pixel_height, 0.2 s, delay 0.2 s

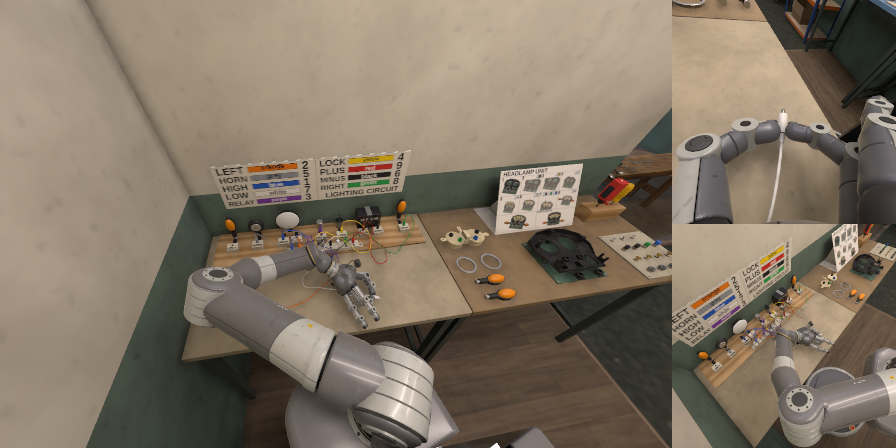R 138 841 459, 82 50 -29, -24 -16 -96, 4, tips 0 -16 159, 30 102 174, 0 11 161, -30 107 170. Base. Camera 887, 0 71 71, 100 0 0

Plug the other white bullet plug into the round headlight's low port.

R373294056500500500496t500508495i500505497m500487493r500491506 B500500500
